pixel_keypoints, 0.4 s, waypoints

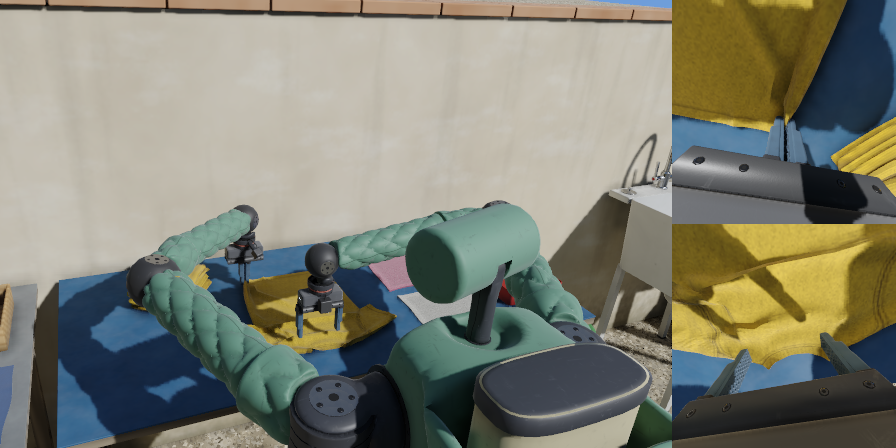R -46 281 1521, -5 91 42, 92 -11 37, 96. L -288 175 1780, -6 91 41, -92 11 -37, 3. Base. Camera 1736, 5 -91 -41

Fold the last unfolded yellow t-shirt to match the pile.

R484611506461674505502662505 L408531501406582501411582499 B500500500
